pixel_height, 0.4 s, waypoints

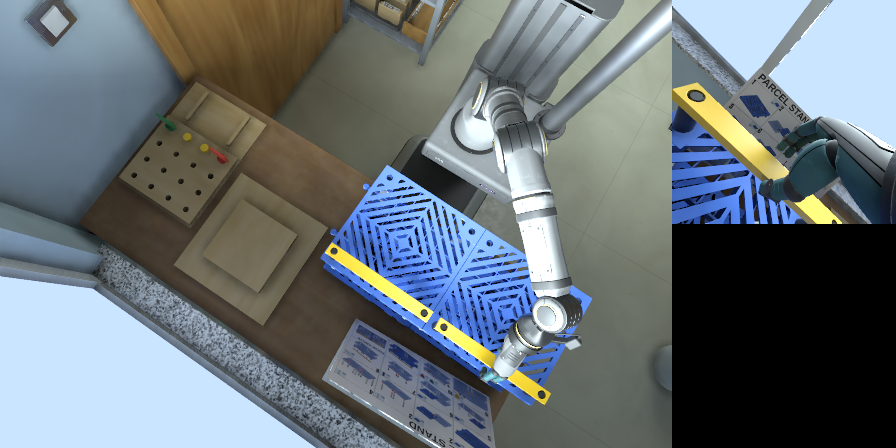R 336 965 -84, 0 100 -3, -58 -3 -81, 42, tips 12 12 105, 18 66 105, 4 66 105. Base. Camera 1264, 0 98 22, 100 1 0

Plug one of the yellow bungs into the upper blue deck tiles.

R499362325500500500503t500498500i500501500m500501500 B500501500
